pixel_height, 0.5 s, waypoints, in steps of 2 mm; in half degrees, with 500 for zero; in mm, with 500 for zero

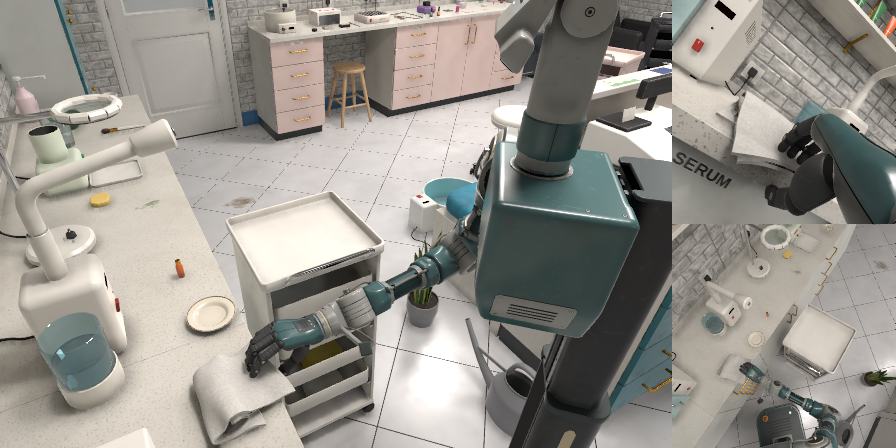R -150 750 568, -63 70 -34, -63 -71 -31, 44, tips 15 18 125, 21 77 126, 4 77 126, -13 74 122, -28 76 109. Camera 1610, -1 57 82, 100 1 0

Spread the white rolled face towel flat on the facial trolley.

R267369432500500500485t500506499i500492499m500493499r500491499l500491500
